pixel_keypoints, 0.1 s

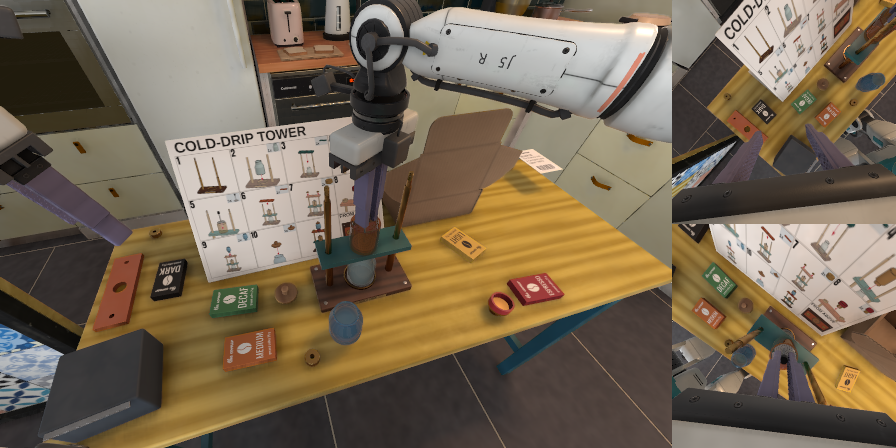R 52 -14 463, 0 70 71, 70 -51 50, 13. L -313 -2 350, 8 56 83, 91 30 -29, 79. Base. Head 8 46. Camera 523, 0 -69 -72

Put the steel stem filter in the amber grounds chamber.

R536393500520496492537476507 L173421632289526605232503579 E499500
